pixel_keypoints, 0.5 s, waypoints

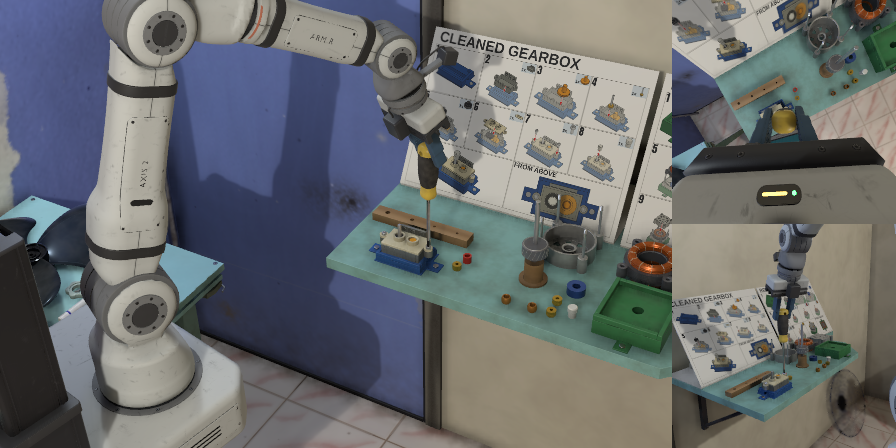R 151 -113 1674, 35 62 70, 57 45 -68, 31. Camera 1108, -5 -81 -58

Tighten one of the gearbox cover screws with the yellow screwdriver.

R565308508589385499596405500
